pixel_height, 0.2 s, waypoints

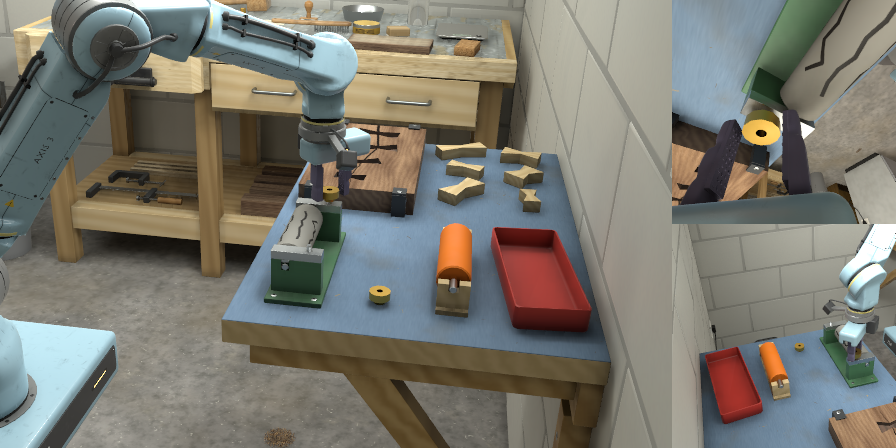R -9 479 1160, -1 100 1, -81 0 -58, 38. Camera 571, 1 42 91, 100 -3 0

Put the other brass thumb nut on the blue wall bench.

R318189093499551501500
